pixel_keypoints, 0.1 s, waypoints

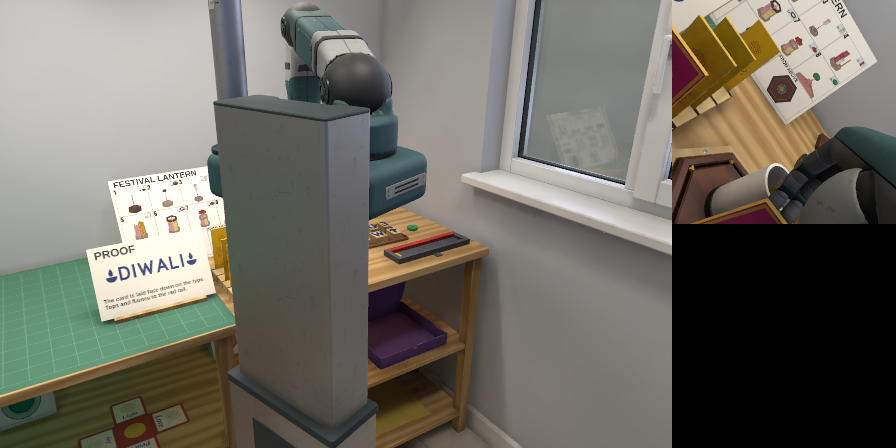R -105 48 1454, 18 85 49, -54 -34 77, 19, tips 15 30 124, 21 64 125, 4 64 126. Base. Camera 729, -1 -93 -37

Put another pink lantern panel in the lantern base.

R447450485461512484453504488t500500500i500500500m500501499 B500500500
